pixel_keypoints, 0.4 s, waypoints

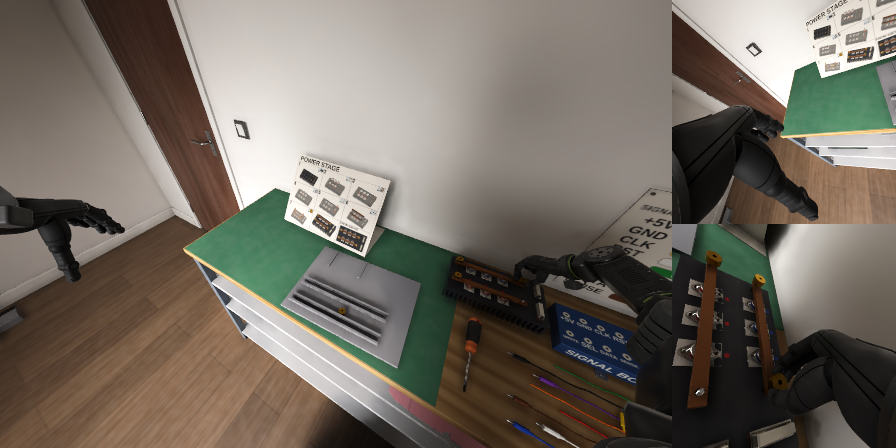R 580 172 693, -1 76 65, -39 -60 70, 14, tips 12 25 104, 20 52 105, 6 51 105, -8 33 54, -18 33 49. L -377 40 352, 0 76 65, 13 64 -75, 81, tips 13 10 103, 18 -89 104, 3 -90 105, -11 -90 102, -24 -88 86. Base. Camera 664, 0 -76 -65

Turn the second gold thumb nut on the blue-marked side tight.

R709542501687586505683577494t502513496i499494498m500494498r500500497l501500498 L193436499237575500281505500 B500500500
